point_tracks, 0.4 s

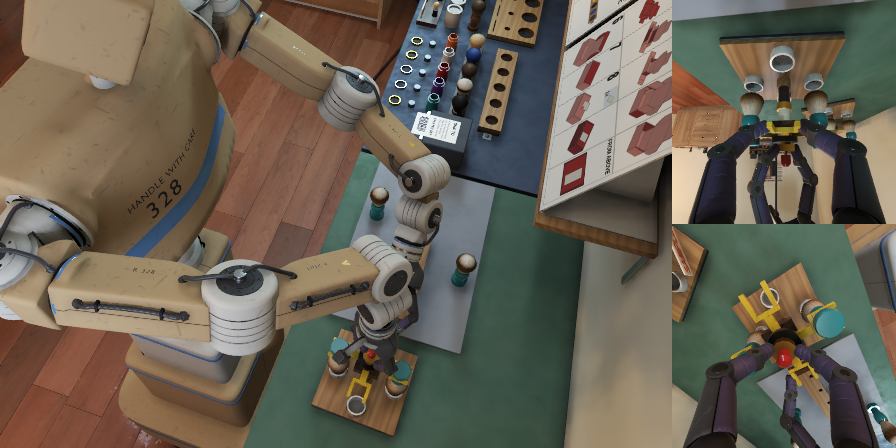R 64 239 1033, -2 54 84, -61 -67 42, 21, tips 0 -19 145, 0 19 146. L 87 200 1090, -28 94 18, 94 31 -17, 29, tips 0 23 146, 0 -23 146. Base. Camera 1151, 2 -54 -84
0: (375.3, 328.9, 0.933)
1: (377.3, 363.4, 1.024)
2: (363.0, 345.9, 1.042)
3: (0.000, -0.019, 0.145)
4: (0.000, 0.019, 0.146)
10: (399.3, 269.2, 1.069)
11: (392.8, 331.6, 1.086)
12: (368.3, 322.8, 1.095)
13: (0.000, 0.023, 0.146)
14: (0.000, -0.023, 0.146)
base: (0.000, 0.000, 0.000)

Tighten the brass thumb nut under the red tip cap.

0: (375.5, 328.5, 0.932)
1: (373.1, 361.1, 1.026)
2: (367.6, 347.8, 1.039)
3: (0.000, 0.002, 0.136)
4: (0.000, -0.010, 0.132)
10: (399.4, 269.1, 1.069)
11: (389.1, 330.2, 1.088)
12: (372.1, 324.1, 1.094)
13: (0.000, 0.001, 0.137)
14: (0.000, 0.009, 0.131)
